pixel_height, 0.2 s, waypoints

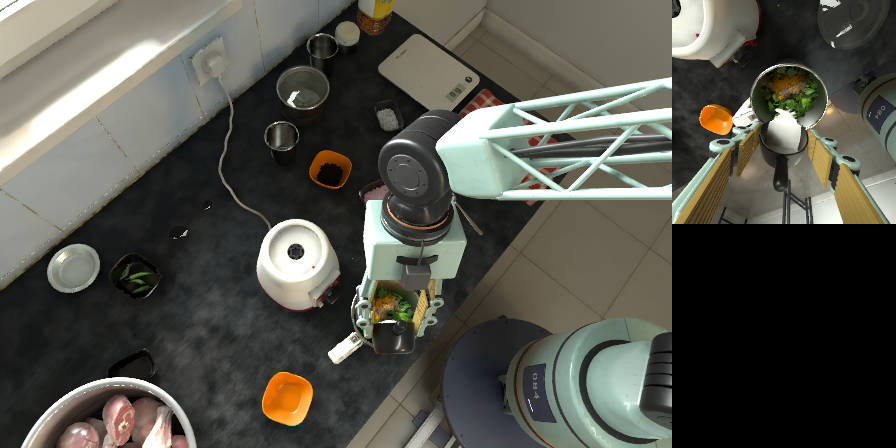R 126 762 124, 1 92 -39, 100 0 4, 72. Base. Camera 966, 4 93 36, 100 -4 0

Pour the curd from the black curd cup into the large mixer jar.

R392316200481500500492
